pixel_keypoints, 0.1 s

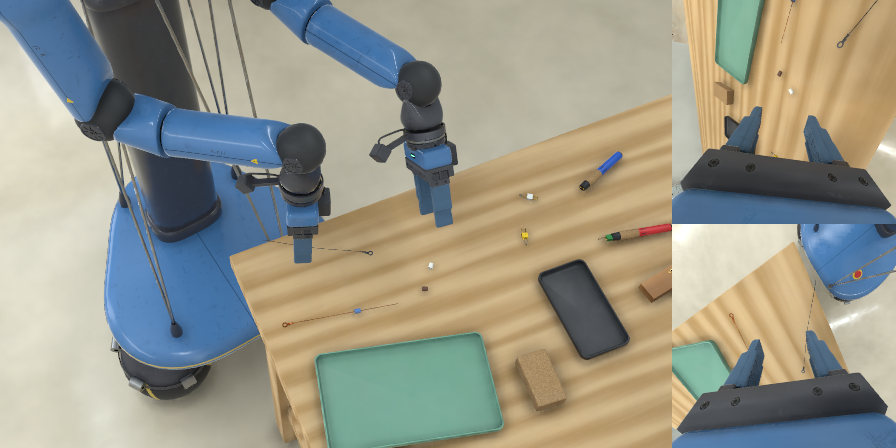R -57 26 1618, -2 62 79, -8 -79 61, 60. L 168 -20 1644, 16 92 36, -29 -31 91, 60. Camera 1488, 0 -51 -86

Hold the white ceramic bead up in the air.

R472447510471536516476477512 L593390495597475498599504498
